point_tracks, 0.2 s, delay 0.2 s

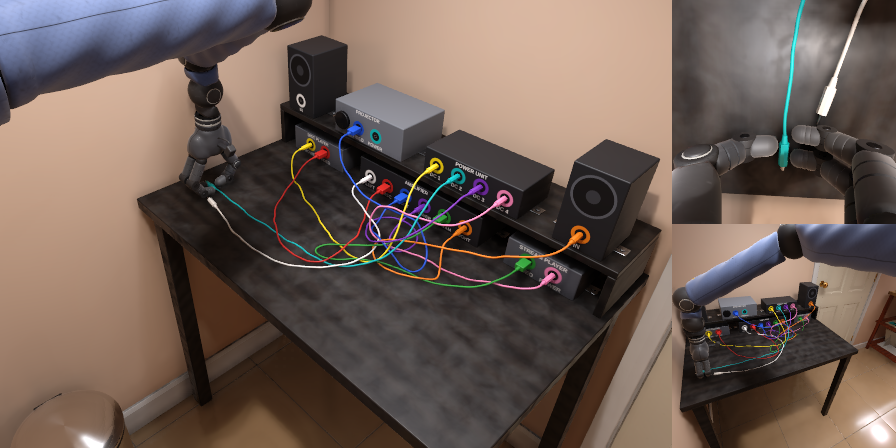R -306 -88 1408, -7 79 61, -70 40 -59, 14, tips 0 -18 157, 15 18 159, -15 18 159. Base. Camera 775, 1 -80 -60
0: (209.2, 145.9, 1.335)
1: (218.2, 185.3, 1.418)
2: (207.0, 190.3, 1.398)
3: (0.000, -0.018, 0.157)
4: (0.015, 0.018, 0.159)
5: (-0.015, 0.018, 0.159)
base: (0.000, 0.000, 0.000)

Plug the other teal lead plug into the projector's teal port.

0: (209.1, 145.9, 1.335)
1: (218.8, 184.9, 1.420)
2: (206.2, 190.5, 1.397)
3: (0.000, -0.021, 0.159)
4: (0.015, 0.020, 0.161)
5: (-0.015, 0.019, 0.161)
